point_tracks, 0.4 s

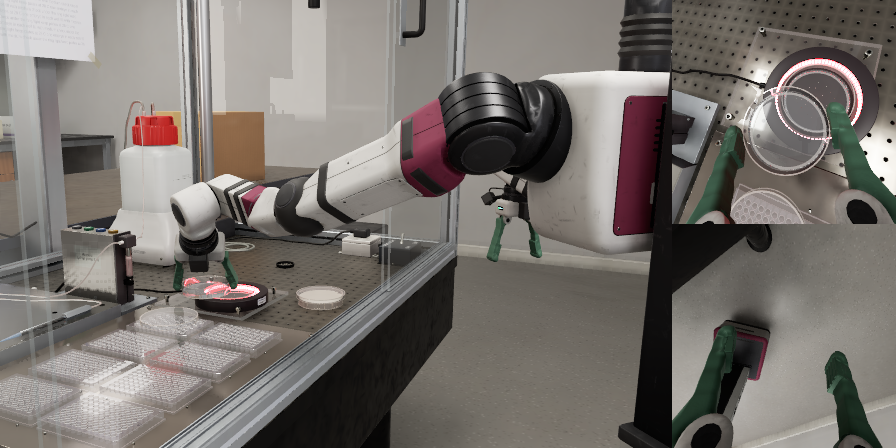R 396 66 1378, -1 98 19, 94 -6 35, 100. L -254 110 1212, -6 66 75, 100 -2 9, 91. Camera 391, 1 -98 -19
0: (517.1, 199.1, 1.355)
1: (490.7, 254.8, 1.357)
2: (536.0, 250.8, 1.398)
10: (198.3, 240.1, 1.122)
11: (233.5, 279.0, 1.217)
12: (175.6, 280.4, 1.207)

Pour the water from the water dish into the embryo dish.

0: (517.2, 199.1, 1.355)
1: (490.8, 254.8, 1.357)
2: (536.1, 250.8, 1.398)
10: (201.5, 237.1, 1.126)
11: (231.5, 278.8, 1.218)
12: (178.8, 277.4, 1.208)
